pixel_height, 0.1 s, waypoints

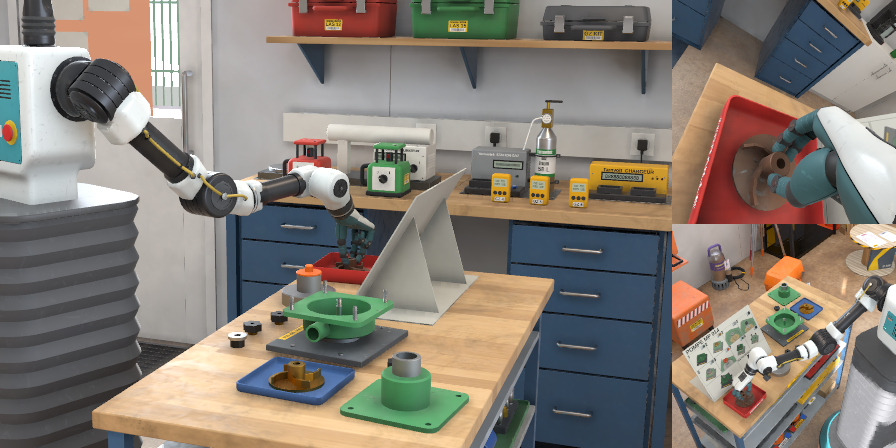R 41 573 2336, 0 100 0, 60 0 80, 20, tips 15 29 124, 24 65 126, 6 63 124, -10 43 56, -22 42 51. Base. Camera 615, 0 20 98, 100 -1 0

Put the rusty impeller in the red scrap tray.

R350259038500499500486t500502500i499499499m500500500r500500500l501500500 B500499500
